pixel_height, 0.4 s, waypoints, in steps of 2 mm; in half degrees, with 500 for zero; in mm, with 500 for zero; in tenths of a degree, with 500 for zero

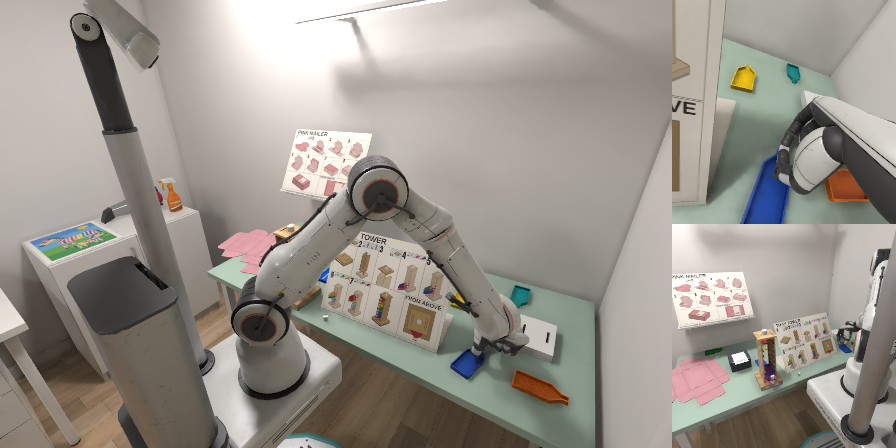R 392 750 694, -13 98 17, 82 1 58, 0, tips 24 52 154, 26 79 157, 9 64 89, -15 61 80, -31 59 73. Base. Camera 1561, -2 42 91, 100 5 0

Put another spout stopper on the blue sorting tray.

R480349404500499500500t500499500i500501500m500500500r500500500l501499500 B500500500
